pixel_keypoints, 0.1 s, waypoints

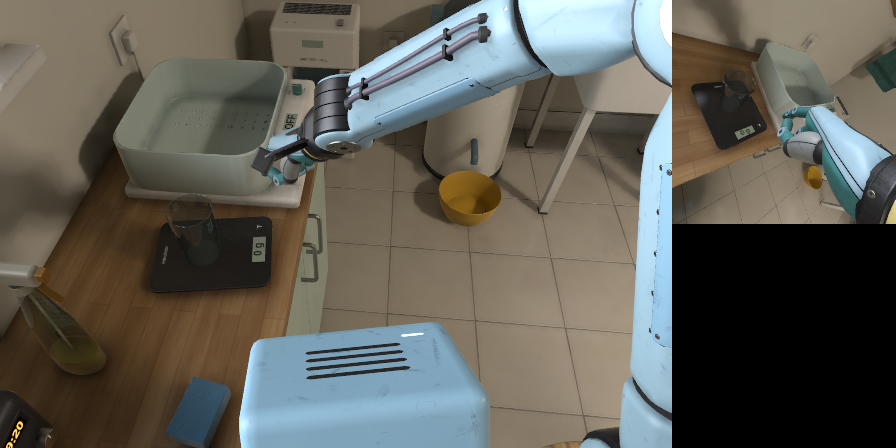R -66 -54 832, 1 66 75, -59 -60 54, 0, tips 32 78 95, 29 110 121, 5 41 64, -10 38 59, -22 38 55. Camera 1598, -1 -66 -75

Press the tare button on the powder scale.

R452357498462453497455442497t501500500i501499500m500500500r500500501l500499500
